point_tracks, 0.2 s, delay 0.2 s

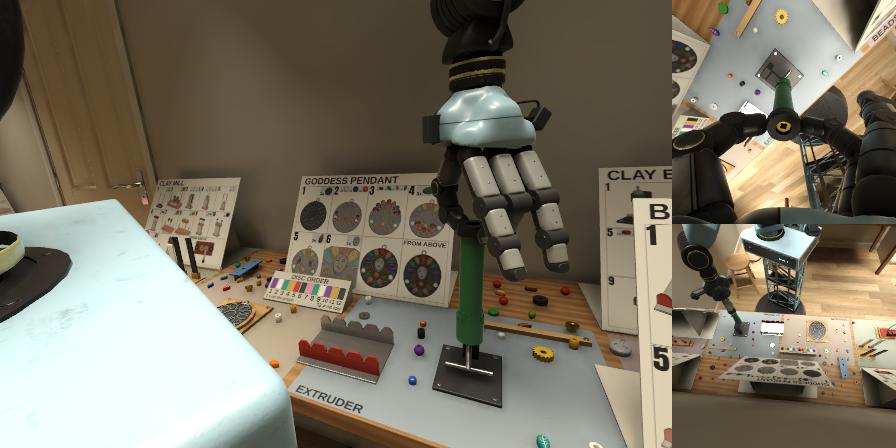R 178 13 410, 9 96 25, 19 23 -95, 34, tips 0 -30 158, 30 96 176, 0 27 161, -30 108 170. Camera 1141, -8 -96 -26
0: (473.9, 137.9, 0.379)
1: (460.0, 228.0, 0.435)
2: (485.4, 239.0, 0.384)
3: (0.000, -0.030, 0.158)
4: (0.030, 0.096, 0.176)
5: (0.000, 0.027, 0.161)
6: (-0.030, 0.108, 0.170)

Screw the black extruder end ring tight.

0: (473.8, 132.2, 0.377)
1: (455.6, 221.7, 0.443)
2: (490.8, 236.2, 0.372)
3: (0.000, -0.042, 0.163)
4: (0.030, 0.113, 0.166)
5: (0.000, 0.040, 0.164)
6: (-0.030, 0.117, 0.164)
